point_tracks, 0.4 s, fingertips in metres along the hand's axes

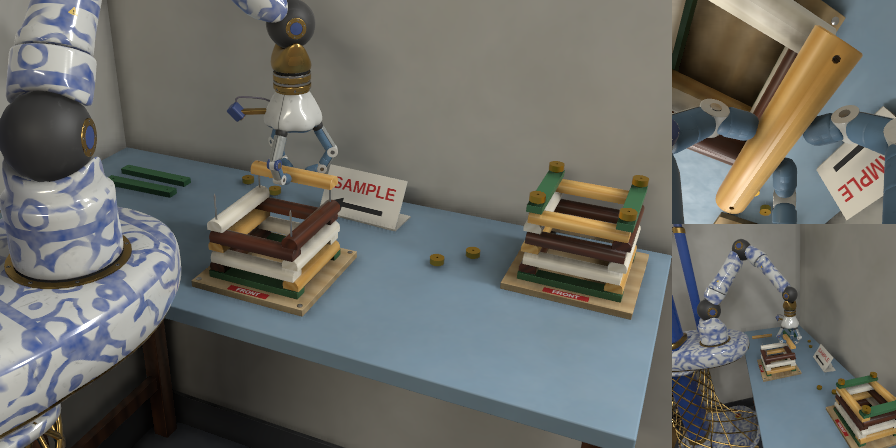R -69 -77 1290, 0 89 45, 44 -40 80, 33, tips 0 -27 132, 19 12 132, -21 13 131. Base. Camera 1463, 0 -89 -46
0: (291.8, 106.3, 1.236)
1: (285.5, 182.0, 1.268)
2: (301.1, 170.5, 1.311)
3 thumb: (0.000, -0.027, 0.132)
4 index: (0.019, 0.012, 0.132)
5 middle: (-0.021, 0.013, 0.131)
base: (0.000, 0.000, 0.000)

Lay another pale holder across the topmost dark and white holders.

0: (292.1, 122.1, 1.248)
1: (288.2, 194.9, 1.287)
2: (299.3, 186.4, 1.317)
3 thumb: (0.000, -0.023, 0.130)
4 index: (0.018, 0.007, 0.130)
5 middle: (-0.021, 0.010, 0.131)
